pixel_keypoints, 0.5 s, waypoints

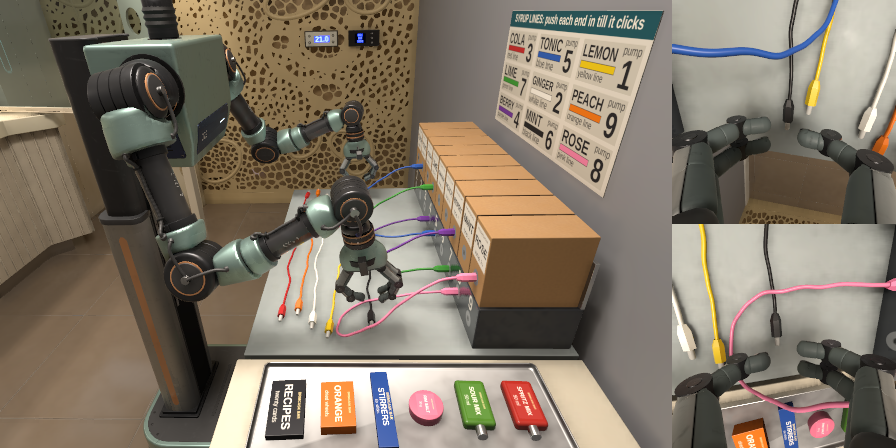R 74 153 806, 20 83 52, 98 -16 -13, 25, tips 0 -22 130, 12 20 131, -12 21 131. L 85 -152 1374, 14 87 48, -99 13 4, 25, tips 0 22 129, 12 -21 130, -12 -21 131. Base. Camera 592, -3 -88 -47

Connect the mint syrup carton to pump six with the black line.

R535564587523636559546637563t500500500i500500500m500500500 L528414516519459521529460524t500500500i500500500m500500500 B500500500
